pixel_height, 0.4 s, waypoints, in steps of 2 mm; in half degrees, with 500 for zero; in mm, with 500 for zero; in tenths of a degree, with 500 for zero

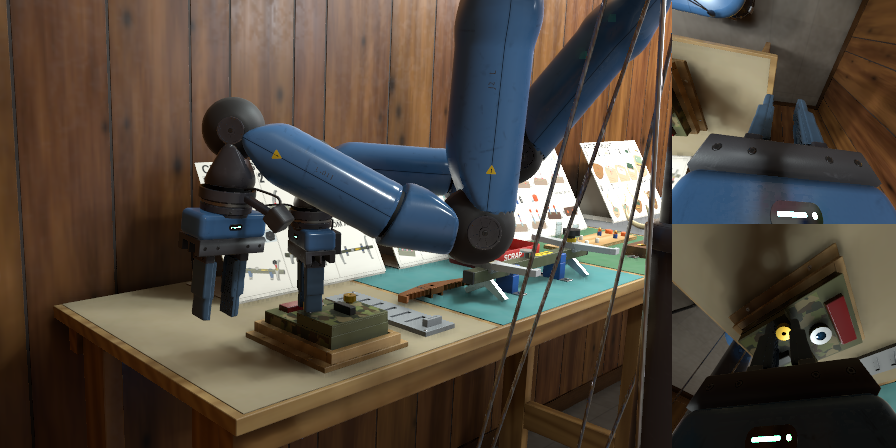R -34 324 1077, 0 100 0, -35 0 94, 20. L -145 262 842, -10 99 0, -74 -8 -67, 30. Base. Camera 1226, 0 18 98, 100 -2 0

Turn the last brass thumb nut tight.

R309301451500477500515 L215305482 B500500500
